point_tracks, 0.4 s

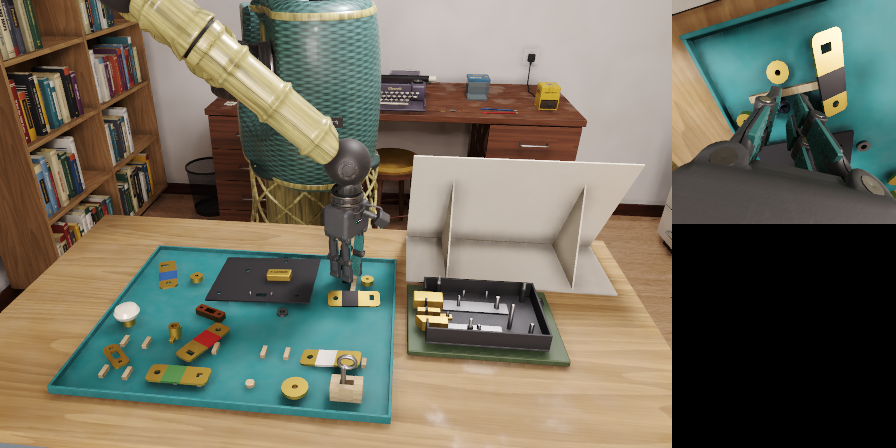R 21 89 1096, 0 88 48, -59 38 -71, 19. Base. Camera 641, 0 -88 -48
0: (345.8, 214.7, 1.039)
1: (350.6, 262.9, 1.110)
2: (339.5, 271.3, 1.083)
base: (0.000, 0.000, 0.000)

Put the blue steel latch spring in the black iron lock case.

0: (345.7, 219.0, 1.042)
1: (350.5, 266.6, 1.114)
2: (339.4, 275.1, 1.086)
